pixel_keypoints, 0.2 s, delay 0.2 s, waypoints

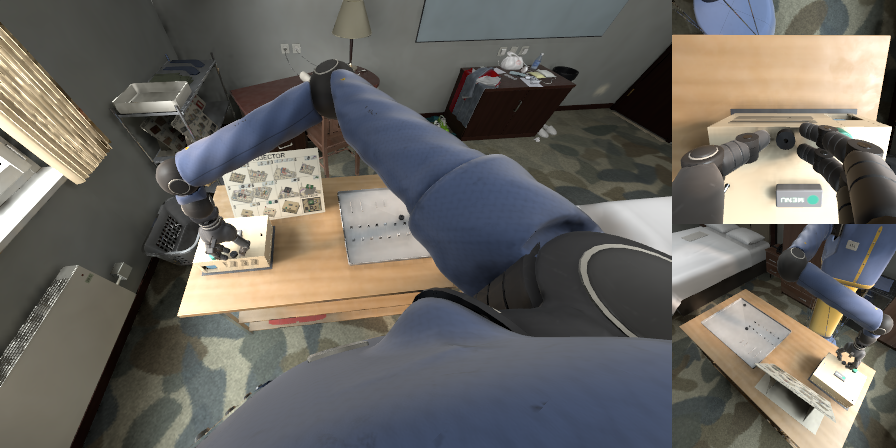R -379 106 826, 0 60 80, -100 3 -3, 36, tips 0 -30 176, 15 29 178, -15 28 178. Base. Head -26 53. Camera 1645, 0 -60 -80

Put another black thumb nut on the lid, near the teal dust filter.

R382508477402536479389537479t500499500m500500500 B500500500 E501500
